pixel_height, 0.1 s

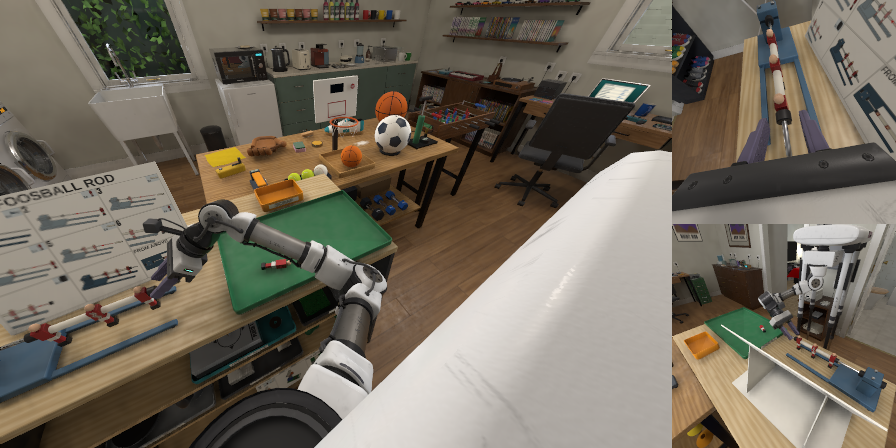R -411 456 283, -70 60 -39, -49 0 87, 42. Base. Camera 556, 0 68 73, 100 0 0

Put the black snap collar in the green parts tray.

R155287091500500500492 B500500500
